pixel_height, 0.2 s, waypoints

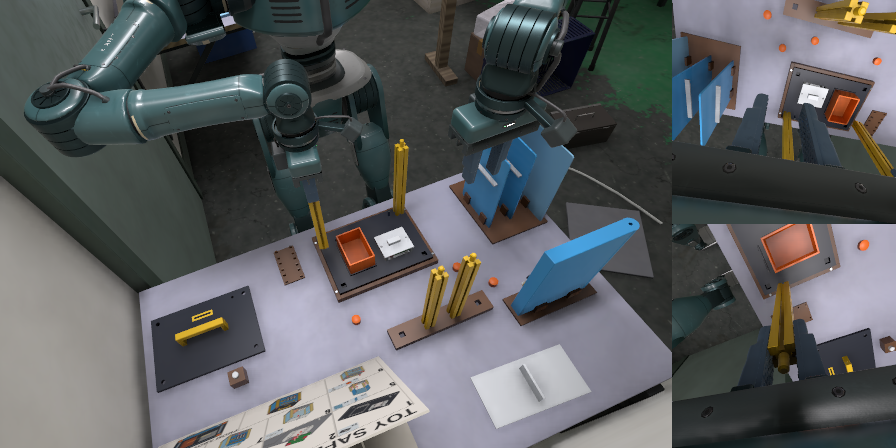R -98 534 458, 1 100 -1, 20 -1 -98, 20. L 176 465 416, 0 100 0, -93 0 -36, 32. Base. Camera 768, -8 81 58, 100 10 0

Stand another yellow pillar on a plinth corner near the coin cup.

R309179229501484500480 L480169303
